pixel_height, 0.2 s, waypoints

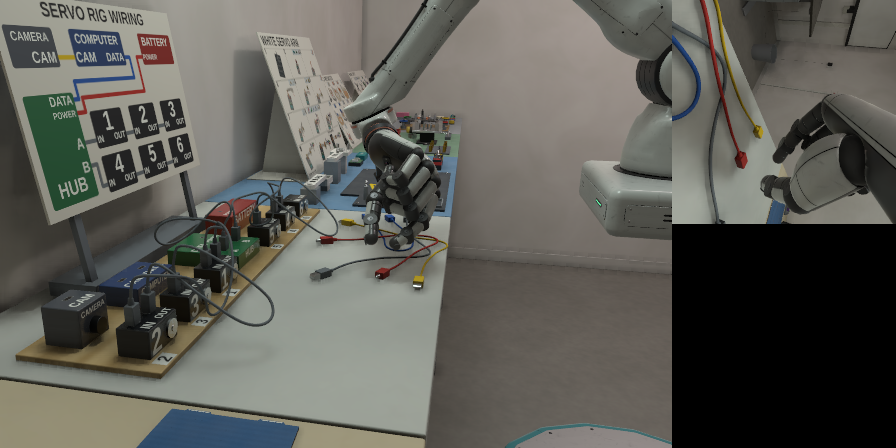R 79 271 888, -42 56 -71, 86 0 -51, 4, tips 30 45 177, 29 88 178, 8 53 98, -14 52 85, -30 52 79. Base. Camera 344, 0 28 96, 100 -1 0

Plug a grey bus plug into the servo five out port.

R384228080500499500499t500501500i500500500r500499501l501500500 B500500500
